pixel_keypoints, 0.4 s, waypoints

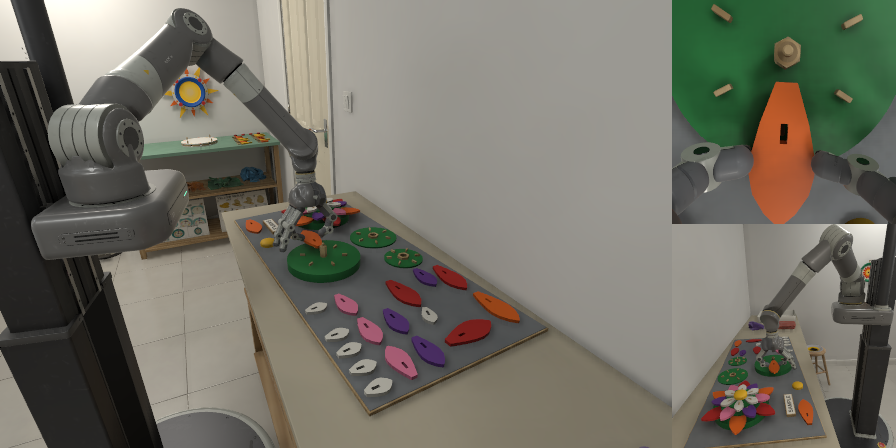R -76 42 1178, 7 96 28, -89 19 -41, 45, tips 0 -36 159, 30 104 171, 0 32 160, -30 104 171. Base. Camera 563, -3 -92 -39

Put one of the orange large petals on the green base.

R471464501482518499467522504t500502500i500500500m500497499r500500500 B500500500
